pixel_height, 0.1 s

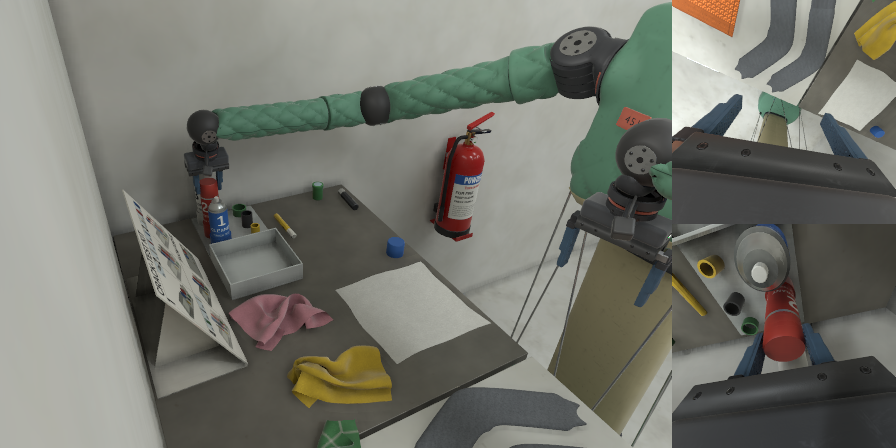R -344 670 1205, -11 97 23, -89 1 -46, 51. L 425 454 570, 0 100 0, -65 0 76, 110. Base. Camera 838, 2 55 84, 100 -3 0

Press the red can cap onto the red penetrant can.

R208185170500500500488 L601276384500500500500 B500500500
